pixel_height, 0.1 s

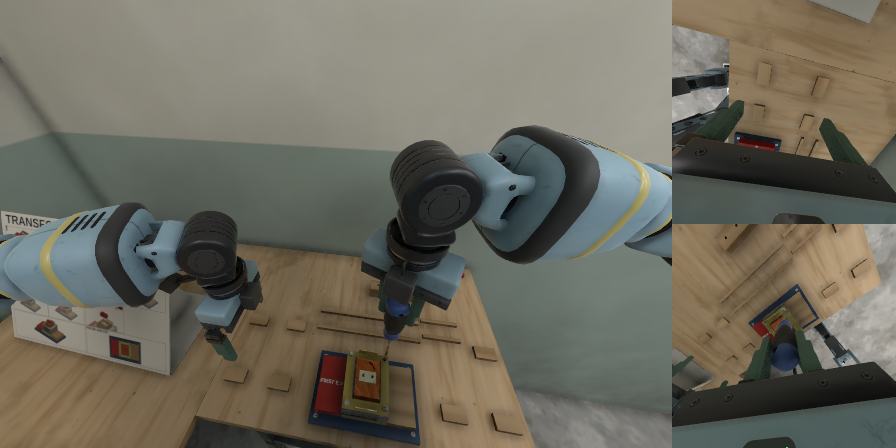R 93 322 204, 1 100 0, 84 -1 -54, 32. L -175 433 244, 0 100 0, 15 0 99, 106. Head 0 38. Camera 565, 0 62 79, 100 0 0

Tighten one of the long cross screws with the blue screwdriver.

R396309241500558500490 L244322131
